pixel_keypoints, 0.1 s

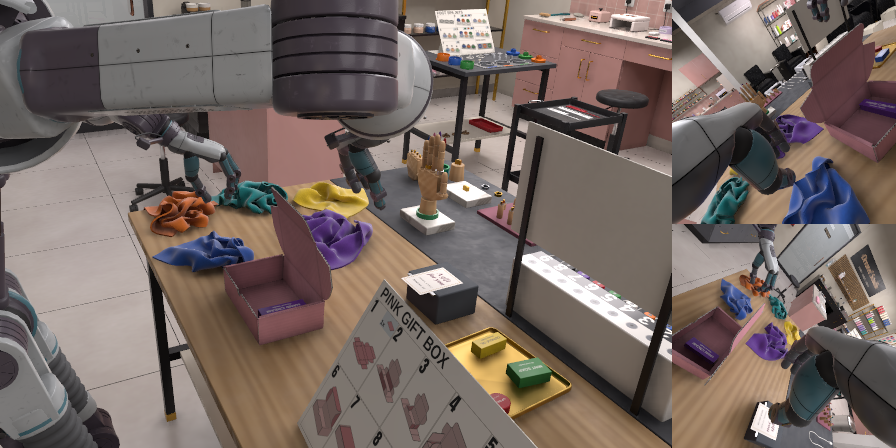R 63 -63 1211, 25 81 53, -39 -41 82, 67, tips 21 15 153, 30 102 155, 5 102 155. L -290 -75 1526, 17 87 47, -97 23 -7, 31, tips 21 -32 153, 30 -83 154, 6 -83 154. Base. Camera 794, 3 -90 -44

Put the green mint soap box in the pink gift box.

R540393495565489492544461497t500500500i500500500m500499500 L368385500369457500392449500t500500499i500500500m500501500
